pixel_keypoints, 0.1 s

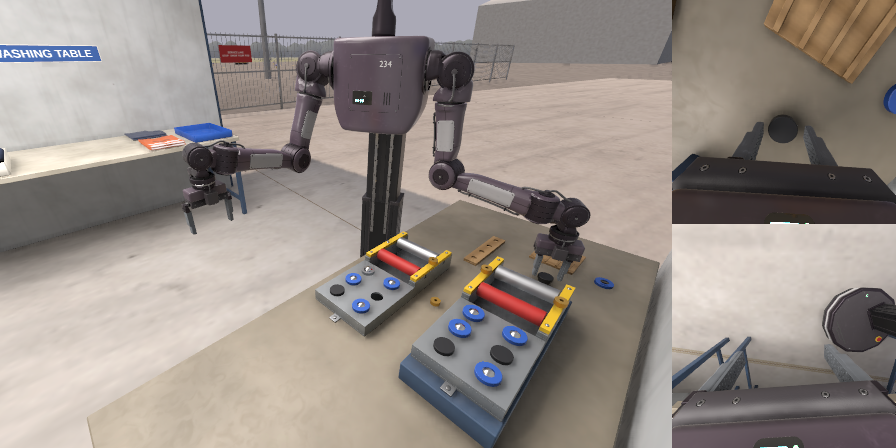R -382 -4 955, 1 88 48, 70 -35 63, 110. L 647 152 945, 1 88 48, 91 19 -37, 55. Base. Camera 619, 0 -88 -48

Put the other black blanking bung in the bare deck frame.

R368443500 L721525503722579503694570503 B500500500
